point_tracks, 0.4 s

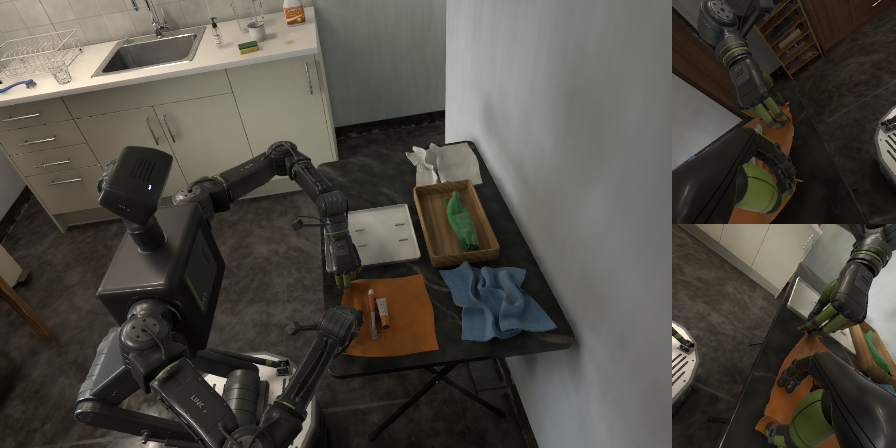R 22 291 1201, 15 73 66, 7 -68 73, 44, tips 15 17 124, 23 76 125, 6 76 125, -10 40 66, -21 39 59. L 20 162 1301, 14 73 67, -18 -65 74, 0, tips 16 -43 122, 23 -55 124, 6 -54 124, -10 -43 56, -22 -42 51. Base. Camera 1029, -15 -73 -66
0: (336.7, 308.3, 1.122)
1: (342.9, 348.2, 1.178)
2: (344.4, 326.6, 1.225)
3: (0.015, 0.017, 0.124)
4: (0.023, 0.076, 0.125)
5: (0.006, 0.076, 0.125)
6: (-0.010, 0.040, 0.066)
7: (-0.021, 0.039, 0.059)
10: (336.2, 251.8, 1.221)
11: (341.5, 279.1, 1.308)
12: (342.8, 284.5, 1.293)
13: (0.016, -0.043, 0.122)
14: (0.023, -0.055, 0.124)
15: (0.006, -0.054, 0.124)
16: (-0.010, -0.043, 0.056)
17: (-0.022, -0.042, 0.051)
base: (0.000, 0.000, 0.000)

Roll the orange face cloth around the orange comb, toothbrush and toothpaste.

0: (337.2, 309.5, 1.125)
1: (343.4, 349.0, 1.181)
2: (344.9, 327.9, 1.228)
3: (0.015, 0.019, 0.124)
4: (0.024, 0.075, 0.125)
5: (0.006, 0.075, 0.125)
7: (-0.021, 0.040, 0.059)
13: (0.017, -0.050, 0.119)
14: (0.023, -0.051, 0.123)
15: (0.006, -0.051, 0.122)
17: (-0.021, -0.041, 0.052)
